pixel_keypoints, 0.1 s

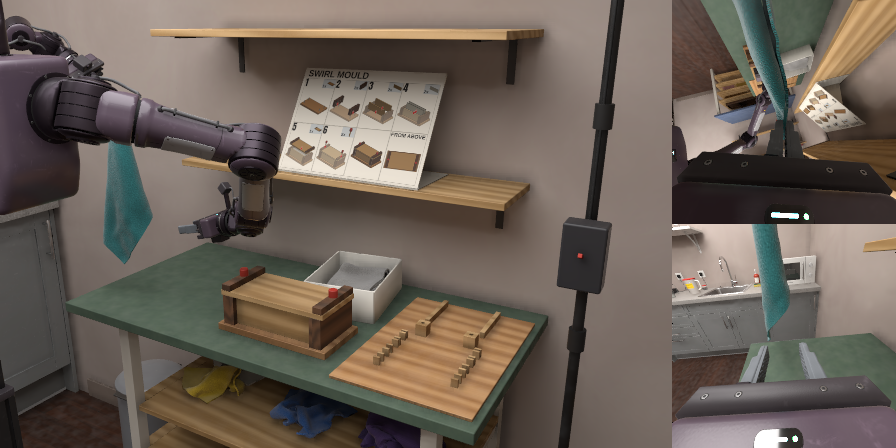R -378 7 1662, -83 8 56, 52 -26 81, 43. L -581 -334 1650, 80 59 -6, 48 -59 65, 3. Base. Camera 1588, 0 -95 -30

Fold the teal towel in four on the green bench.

R387496497345506498362497498 L240264499278305499273309503 B500500500
